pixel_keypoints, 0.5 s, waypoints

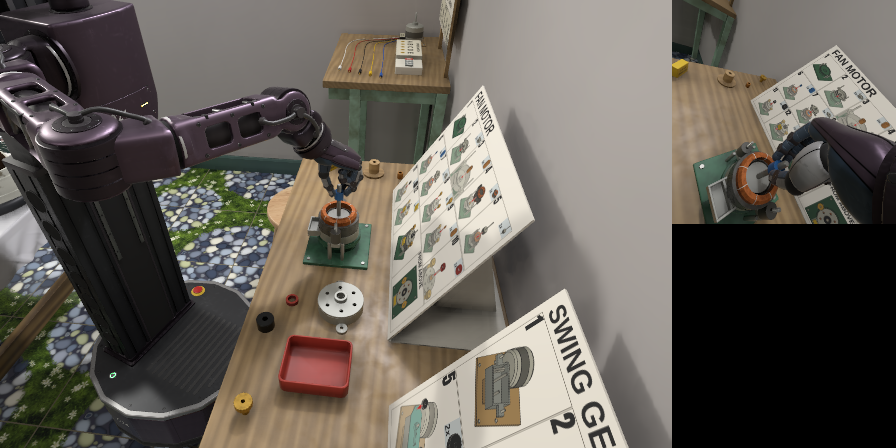R 6 -63 781, 0 78 63, 92 -25 31, 10, tips 13 27 104, 20 48 105, 5 51 105, -8 35 49, -18 34 45. Base. Camera 578, 0 -78 -63

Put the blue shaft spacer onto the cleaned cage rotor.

R502389536497475535507471530t500503499i499497499m500498500r500500502l500500501 B500500500
